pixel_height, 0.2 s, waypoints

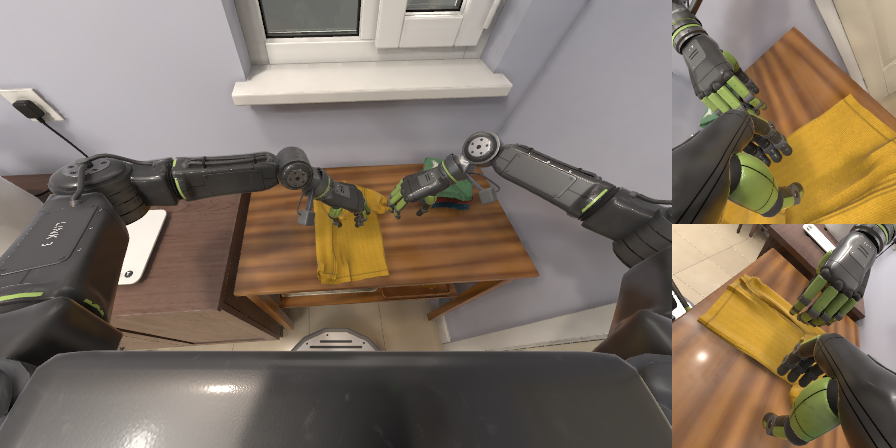R 198 511 361, -2 100 0, -100 -2 -8, 45, tips 15 17 125, 21 77 126, 4 77 125, -13 78 121, -28 80 110. L 32 508 327, 5 100 2, -100 5 -8, 32, tips 15 -23 125, 21 -70 125, 4 -71 125, -12 -71 122, -28 -73 109. Base. Head 0 57. Camera 597, 0 84 54, 100 0 0

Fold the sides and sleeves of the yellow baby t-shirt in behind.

R407204086500500500501t500500500i500500500r500500500l500500500 L349231086500500501499t500500500i500500500m500500500r500500500l500500500 B500500500
